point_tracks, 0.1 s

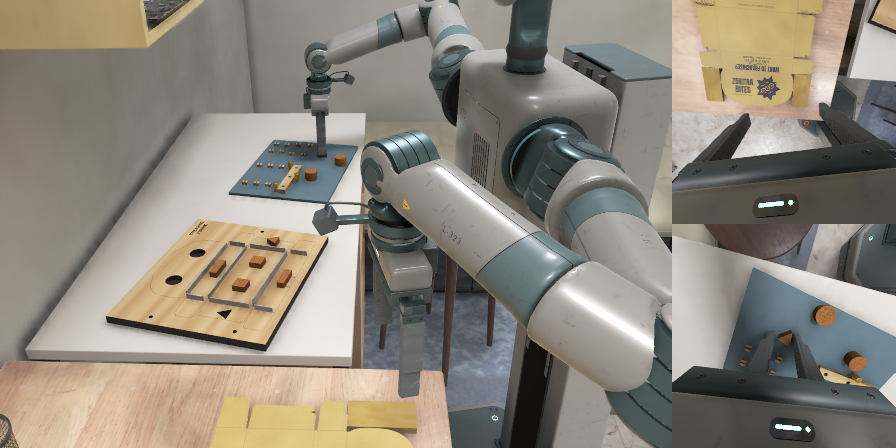R -41 -221 1838, 3 87 50, 2 50 -87, 34. L 76 161 825, 3 86 50, -16 -49 86, 128. Base. Camera 761, -3 -87 -50
0: (319.1, 106.5, 1.778)
1: (320.8, 142.8, 1.861)
2: (320.8, 150.1, 1.814)
10: (396.2, 271.0, 0.764)
11: (381.4, 312.7, 0.888)
12: (408.8, 388.5, 0.761)
base: (0.000, 0.000, 0.000)

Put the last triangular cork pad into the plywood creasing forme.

0: (319.2, 106.7, 1.777)
1: (320.9, 145.1, 1.846)
2: (320.9, 147.9, 1.829)
10: (396.3, 271.1, 0.764)
11: (381.5, 312.8, 0.888)
12: (408.9, 388.6, 0.761)
